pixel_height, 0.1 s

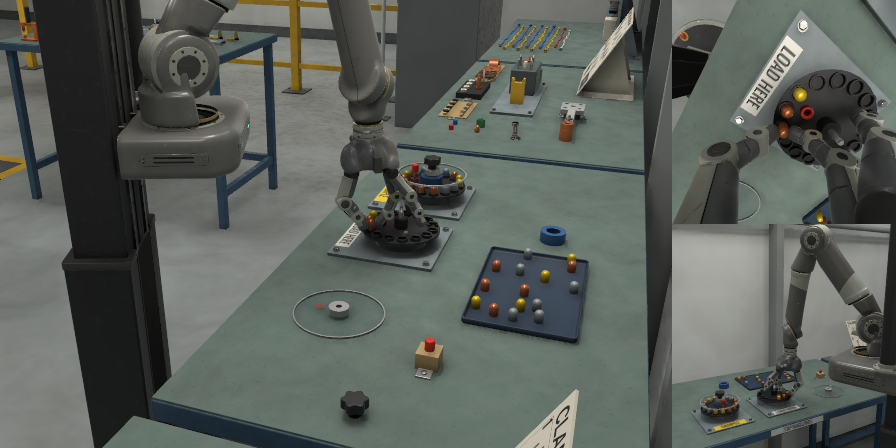R 70 597 1372, 5 100 1, 97 -5 23, 11, tips 0 -19 175, 30 94 176, 0 15 178, -30 94 177. Base. Camera 666, 0 41 91, 100 0 0

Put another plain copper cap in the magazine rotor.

R370219065500500500489t500506498i500501500m500492497r500501499 B500500500
